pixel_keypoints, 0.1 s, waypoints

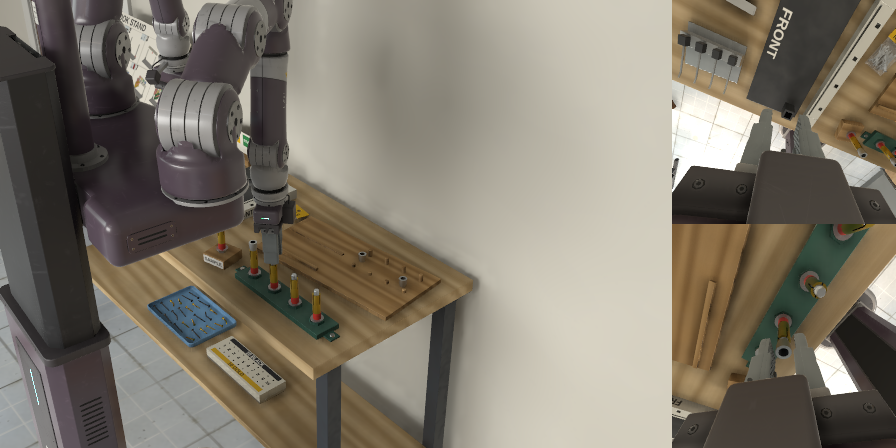R -124 57 1644, 0 86 51, -14 51 -85, 24. L -352 -237 1882, 0 86 51, 83 29 -47, 27. Base. Camera 1749, 0 -86 -52

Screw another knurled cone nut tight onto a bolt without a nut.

R434463500434532501440552499 L340268500 B501500500
